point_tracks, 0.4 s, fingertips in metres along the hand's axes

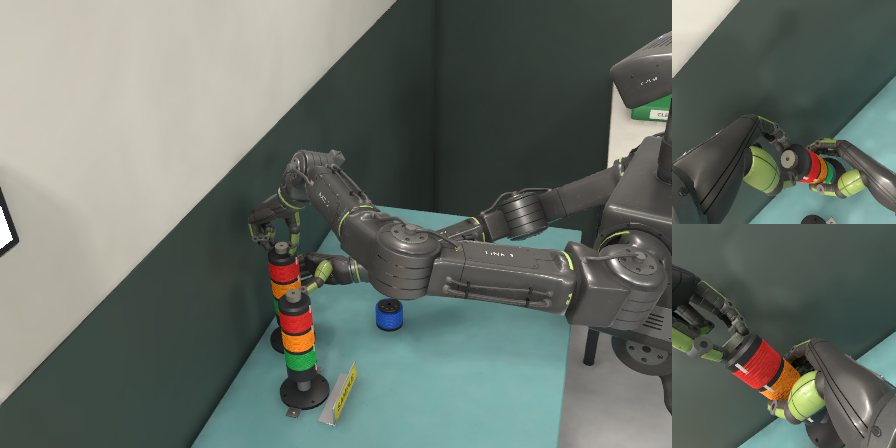R -100 128 1435, -76 53 -38, -61 -38 69, 49, tips 15 14 124, 21 77 125, 4 80 125, -12 79 121, -28 88 110. L -109 42 1380, 6 85 53, 84 24 -48, 34, tips 15 -22 124, 24 -71 126, 6 -71 125, -10 -41 66, -21 -39 59. Base. Camera 1798, -6 -85 -53
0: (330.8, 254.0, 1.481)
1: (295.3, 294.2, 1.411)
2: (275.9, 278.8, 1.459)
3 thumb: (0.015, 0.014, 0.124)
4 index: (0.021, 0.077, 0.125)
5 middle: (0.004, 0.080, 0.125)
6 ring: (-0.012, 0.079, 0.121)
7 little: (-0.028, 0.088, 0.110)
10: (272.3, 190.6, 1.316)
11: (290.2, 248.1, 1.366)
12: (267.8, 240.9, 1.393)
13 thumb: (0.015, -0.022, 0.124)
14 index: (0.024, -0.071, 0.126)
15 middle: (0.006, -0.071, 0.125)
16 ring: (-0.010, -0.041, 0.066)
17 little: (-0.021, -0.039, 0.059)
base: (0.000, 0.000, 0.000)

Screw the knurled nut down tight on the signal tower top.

0: (330.9, 254.0, 1.481)
1: (293.2, 292.4, 1.416)
2: (278.0, 280.4, 1.454)
3 thumb: (0.019, 0.055, 0.112)
4 index: (0.020, 0.059, 0.121)
5 middle: (0.004, 0.068, 0.123)
6 ring: (-0.012, 0.072, 0.121)
10: (273.9, 189.9, 1.317)
11: (285.3, 245.6, 1.374)
12: (275.0, 242.2, 1.386)
13 thumb: (0.015, -0.028, 0.124)
14 index: (0.024, -0.060, 0.125)
15 middle: (0.007, -0.062, 0.126)
17 little: (-0.022, -0.039, 0.060)
